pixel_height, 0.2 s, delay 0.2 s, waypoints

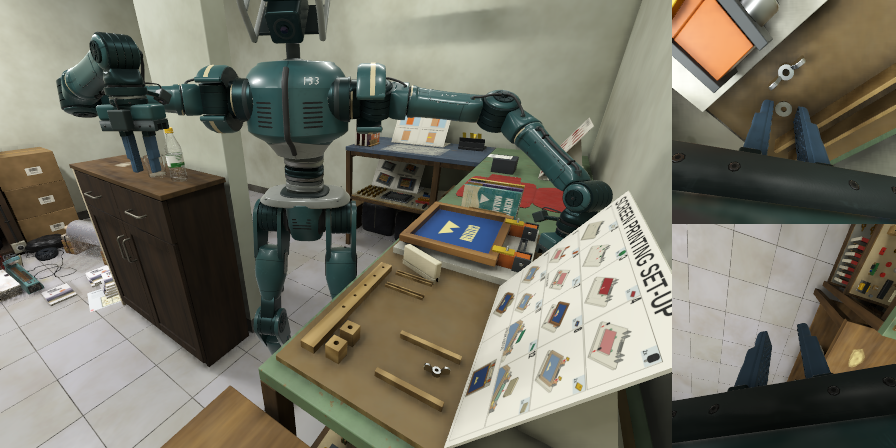R -399 157 639, 0 100 -1, 100 0 -9, 29. L 498 421 582, 0 100 0, 100 0 6, 24. Base. Camera 450, 0 42 91, 100 1 0

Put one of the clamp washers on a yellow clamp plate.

R146165294500500500500 L554286021500500500476 B501500500
